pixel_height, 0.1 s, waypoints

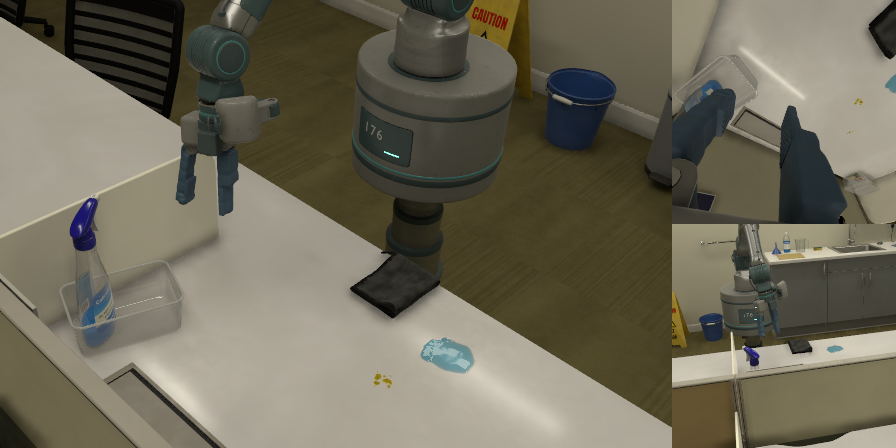R -148 780 1086, 2 97 -22, 93 -10 -35, 58. Camera 1022, 3 60 80, 100 -5 0

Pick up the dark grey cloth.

R259217210501501498500
